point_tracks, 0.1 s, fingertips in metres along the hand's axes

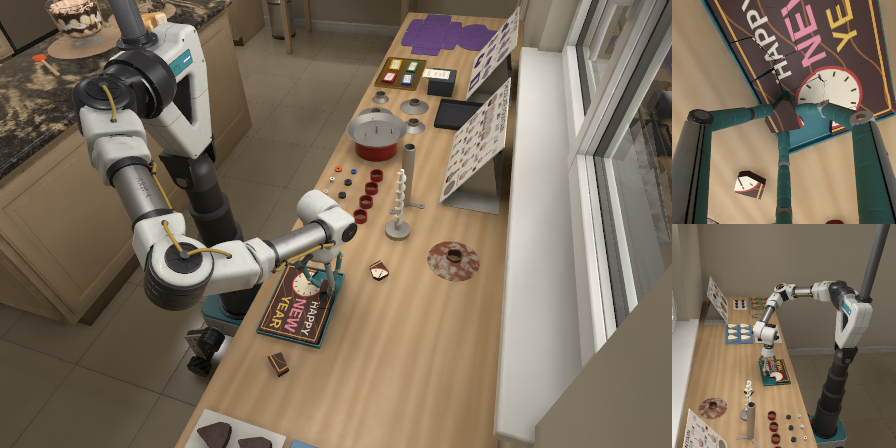R -25 170 1165, 5 69 72, -32 -67 66, 31, tips 0 -22 199, 19 11 199, -19 11 200. Base. Camera 1002, -5 -69 -72
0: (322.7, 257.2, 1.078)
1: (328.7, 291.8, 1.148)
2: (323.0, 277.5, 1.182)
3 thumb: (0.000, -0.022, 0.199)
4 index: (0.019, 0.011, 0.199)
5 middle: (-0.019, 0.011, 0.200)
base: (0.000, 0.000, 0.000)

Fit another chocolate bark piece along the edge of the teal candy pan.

0: (323.4, 257.3, 1.082)
1: (328.1, 290.2, 1.155)
2: (324.0, 280.1, 1.180)
3 thumb: (0.000, -0.017, 0.198)
4 index: (0.012, 0.007, 0.197)
5 middle: (-0.011, 0.007, 0.197)
